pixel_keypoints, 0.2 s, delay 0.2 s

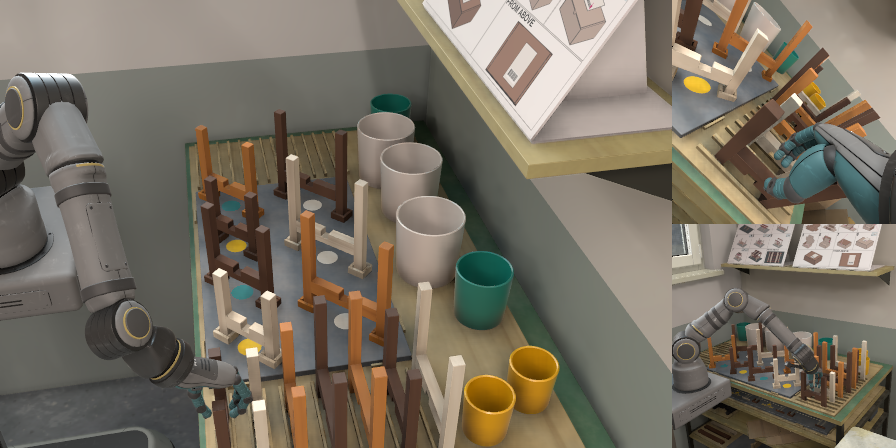R -164 262 1055, 1 81 59, 98 -12 15, 24, tips 13 21 104, 20 57 106, 5 57 105. Base. Camera 929, -1 -81 -59

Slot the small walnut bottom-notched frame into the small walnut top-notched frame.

R377709518373798517400792516t500499500i500500500m500501500 B500500500
